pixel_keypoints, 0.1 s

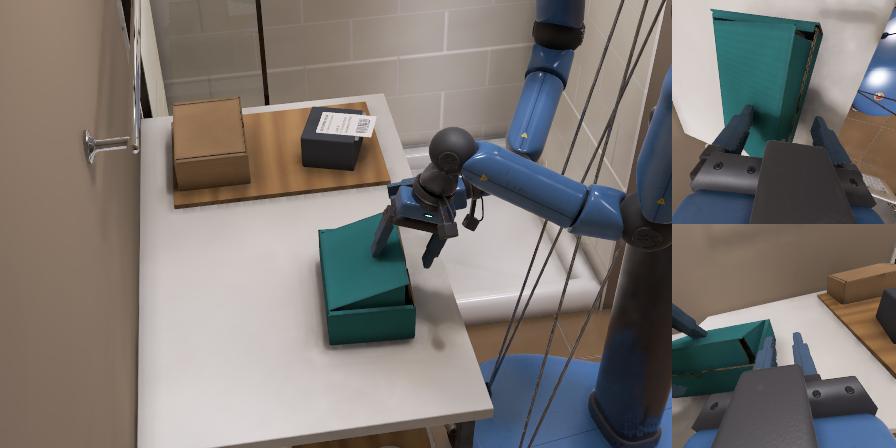R 110 -51 1775, -98 20 0, -12 -62 78, 26. L 114 50 1652, -32 74 59, 95 20 26, 84. Base. Camera 2057, -3 -77 -64

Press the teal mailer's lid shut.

R622434501561465503556441502 L593467502592554502540537502 B500500500
